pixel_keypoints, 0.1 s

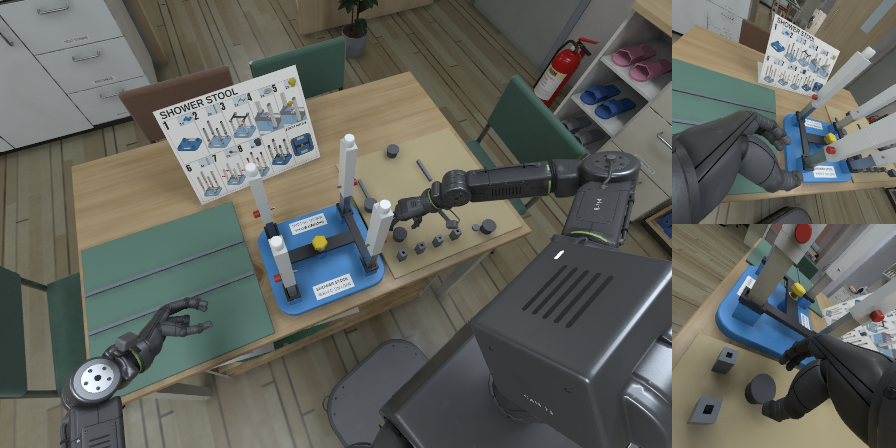R 190 7 978, -3 47 88, -100 -1 -3, 52, tips 12 7 105, 20 71 105, 5 71 106, -8 34 55, -18 33 50. L -261 180 676, 85 -2 52, 45 54 -72, 36, tips 13 -15 104, 19 -63 106, 5 -64 105, -8 -34 55, -18 -33 50. Base. Camera 1683, 2 -47 -88

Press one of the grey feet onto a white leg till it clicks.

R574470502579502502552503503i500500500m500500500r500500500l500500499 L298650500370648503365621497t500501500i500500500r500500500l500500500 B500500500
